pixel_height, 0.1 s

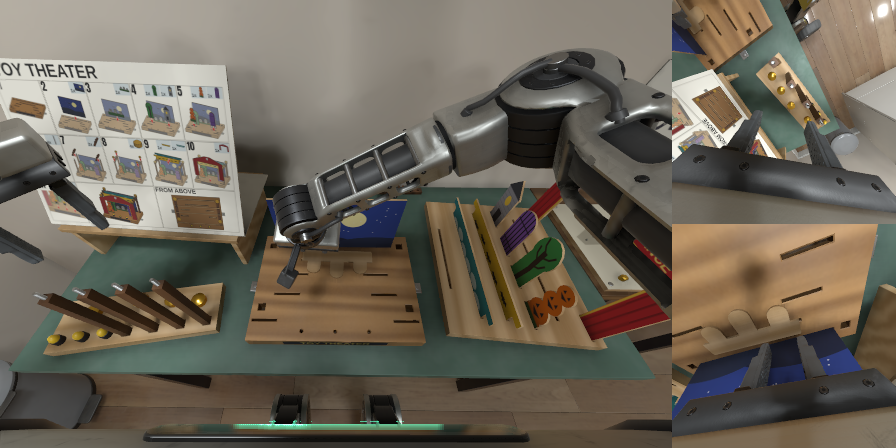R -48 453 290, 1 94 33, -100 -2 8, 37. L -330 245 175, 0 100 0, -71 0 -71, 60. Base. Head 0 52. Camera 531, 0 79 61, 100 0 0

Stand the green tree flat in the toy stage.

R313236116500501500500 L064234286 B500500500 E500500
